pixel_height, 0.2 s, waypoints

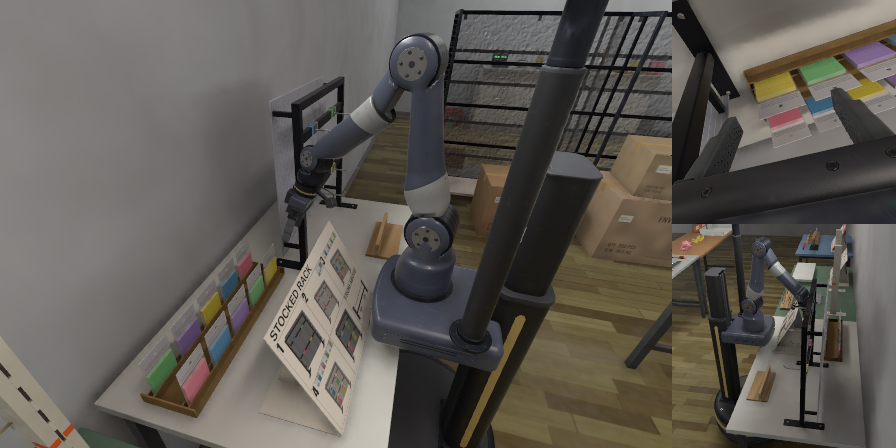R -120 521 797, -33 94 -7, -20 -14 -97, 90. Base. Camera 749, 1 53 85, 100 -1 0

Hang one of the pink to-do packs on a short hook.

R272233209496495474500 B500500500
